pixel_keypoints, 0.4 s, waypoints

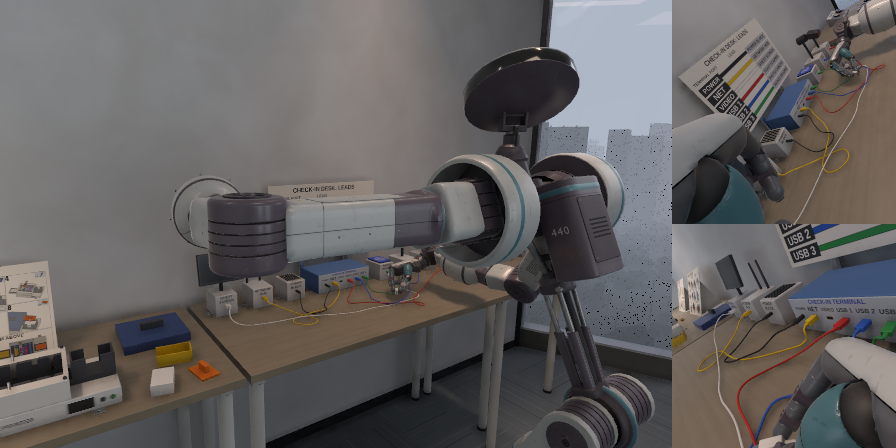R 247 264 1748, -26 71 -66, -94 -3 34, 0, tips 22 44 154, 25 69 156, 9 54 80. L -261 118 1203, 0 93 36, -30 34 -89, 9, tips 24 -38 133, 26 -80 135, 9 -54 93. Base. Camera 1425, 0 -98 -18

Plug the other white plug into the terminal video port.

R566553489558586493554586496t502519494i502482493m500501499 L403502500t500501500i499500500m500500500 B500500500
